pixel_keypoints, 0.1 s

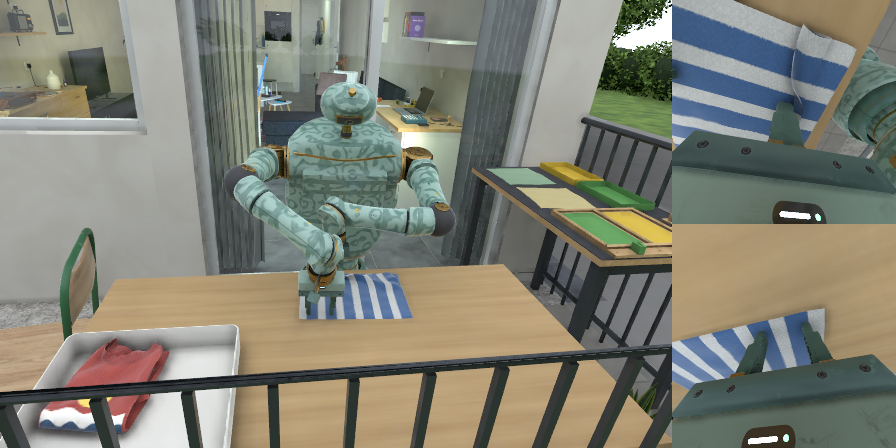R -42 223 1073, -6 79 60, -100 -2 -6, 49. L -12 161 1205, -3 91 41, -12 -41 90, 0. Base. Camera 1461, 4 -90 -43

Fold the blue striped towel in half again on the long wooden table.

R485579501496627501470628501 L495525504494577504494582504
